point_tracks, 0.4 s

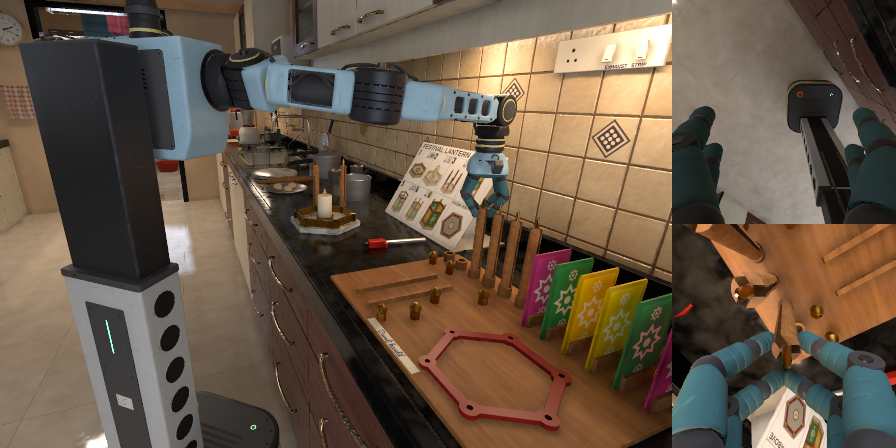R 339 -34 847, 0 95 32, -99 -4 13, 15, tips 18 -14 131, 19 18 131, -19 6 127, -19 -6 127. L -528 -354 1195, -1 95 32, 94 11 -32, 112, tips 19 66 131, 19 -66 131, -19 -66 131, -19 66 131. Base. Camera 415, 1 -95 -32
0: (487.3, 156.6, 0.809)
1: (488.6, 208.8, 0.844)
2: (472.7, 208.2, 0.849)
3: (0.018, -0.014, 0.131)
4: (0.019, 0.018, 0.131)
5: (-0.019, 0.006, 0.127)
6: (-0.019, -0.006, 0.127)
10: (169.1, 76.1, 1.157)
11: (190.7, 115.8, 1.175)
12: (158.5, 115.0, 1.216)
13: (0.019, 0.066, 0.131)
14: (0.019, -0.066, 0.131)
15: (-0.019, -0.066, 0.131)
16: (-0.019, 0.066, 0.131)
base: (0.000, 0.000, 0.000)

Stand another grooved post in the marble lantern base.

0: (479.3, 132.1, 0.808)
1: (477.5, 185.2, 0.845)
2: (468.4, 184.9, 0.848)
3: (0.018, 0.001, 0.124)
4: (0.019, -0.006, 0.121)
5: (-0.019, -0.005, 0.121)
6: (-0.019, 0.006, 0.121)
10: (169.0, 76.1, 1.156)
11: (190.6, 115.8, 1.174)
12: (158.4, 115.0, 1.216)
